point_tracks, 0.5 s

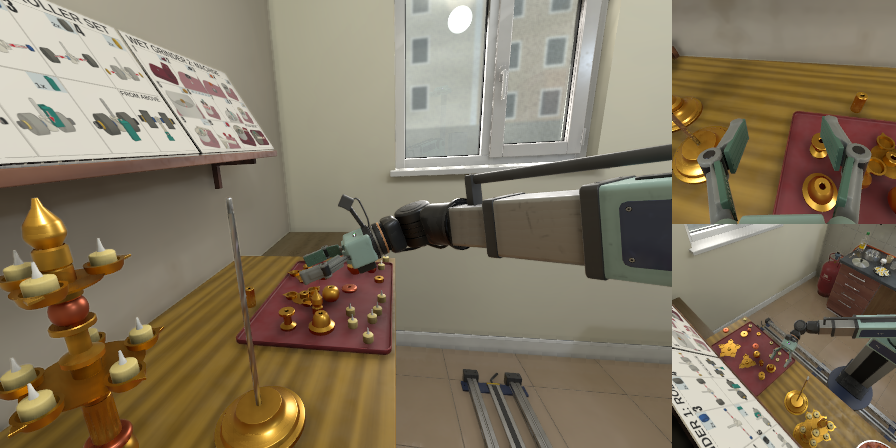R -55 87 593, -92 38 8, -2 -24 97, 73. Camera 403, -6 -97 -25
0: (363.5, 244.0, 0.584)
1: (305.0, 276.9, 0.548)
2: (308.3, 258.7, 0.638)

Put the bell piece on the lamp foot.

0: (355.7, 245.1, 0.578)
1: (303.3, 287.3, 0.578)
2: (318.4, 268.5, 0.665)
